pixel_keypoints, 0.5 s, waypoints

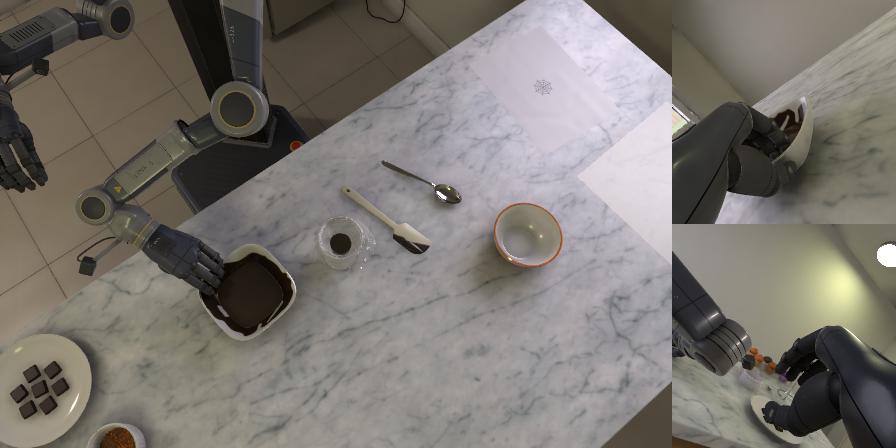R -527 -83 912, 37 85 37, 30 27 -92, 32, tips 15 24 124, 21 70 125, 4 71 125, -12 71 122, -28 73 109. L -248 116 981, 45 54 71, -73 -23 64, 1, tips 16 -43 123, 21 -62 125, 4 -57 125, -13 -59 121, -27 -62 110. Camera 1003, -1 -35 -94

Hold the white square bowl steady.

R163335500207425497200432503i500500500m500500500l500500500 L327542500363583508376594492t499517501i500486500m500487500r500487500l500489500
